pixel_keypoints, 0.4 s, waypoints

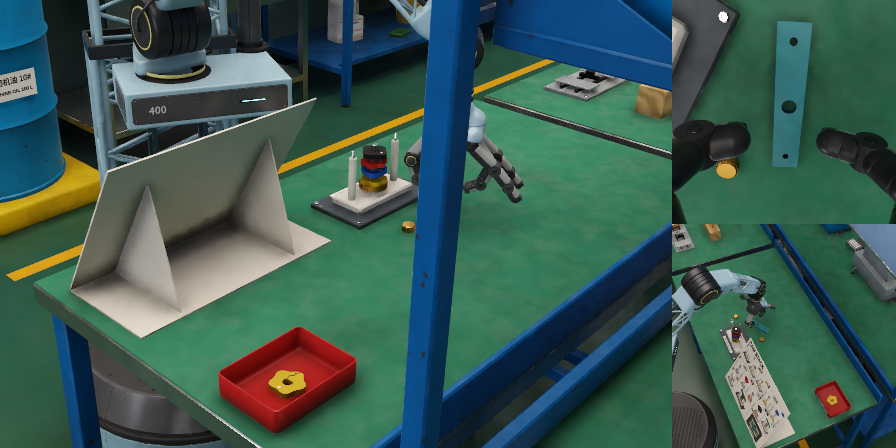R 216 -68 1685, -1 88 47, 97 12 -20, 48, tips 0 -37 158, 30 124 157, 0 35 161, -30 124 157. Base. Camera 1640, 2 -88 -47

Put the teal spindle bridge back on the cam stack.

R617366502594450502633456501t500500500i500500500m500499500r500500500 B500500500
